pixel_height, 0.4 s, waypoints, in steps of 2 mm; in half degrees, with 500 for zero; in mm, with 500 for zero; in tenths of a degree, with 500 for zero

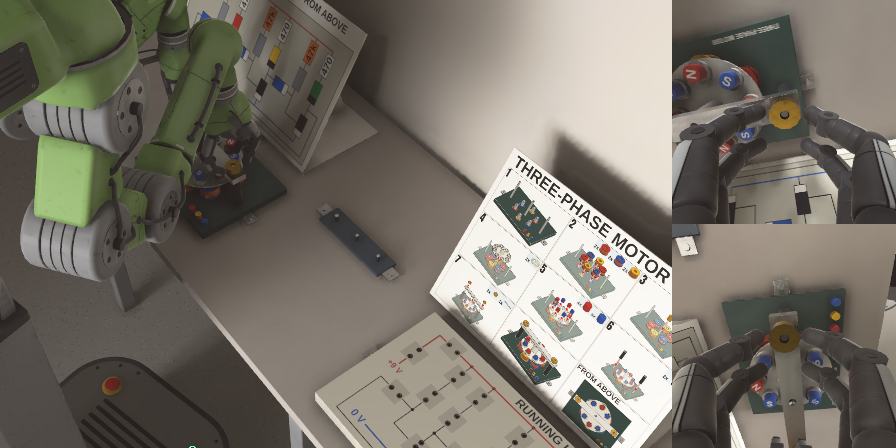R -188 1109 1120, 0 100 0, -84 0 -54, 34, tips 18 -25 147, 18 25 146, -18 25 146, -18 -25 146. L -282 1110 1267, 0 100 0, -40 0 92, 34, tips 18 25 147, 18 -25 146, -18 -25 146, -18 25 147. Base. Camera 2005, 0 75 66, 100 0 0

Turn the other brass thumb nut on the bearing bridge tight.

R223163448500392500501t500500500i500501500m500499500r500500500 L179100447500397500501i500500499m500500500r500500500 B500501500
